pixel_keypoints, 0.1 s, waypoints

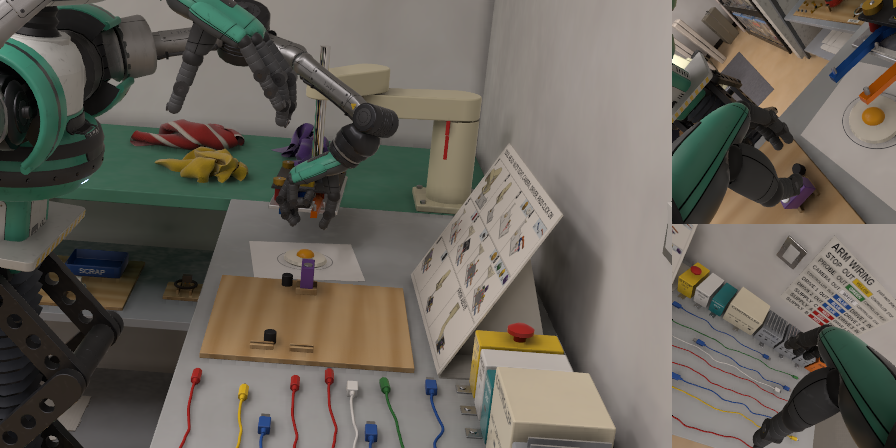R -114 -124 1195, -7 95 31, 100 9 -4, 96, tips 15 -12 123, 21 106 124, 4 106 125, -13 107 122, -28 104 102. L -46 -8 1939, -9 94 32, 95 17 -25, 37, tips 15 -21 124, 24 -73 125, 7 -73 125, -10 -40 66, -21 -39 60. Base. Camera 713, 8 -95 -31

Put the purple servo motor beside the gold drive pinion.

R398156500340318500447332500t500500500i500500500m500500500r500500500 L478416487490520489454514484t500500500i500500500m499501500r500500500l500500500 B500500500
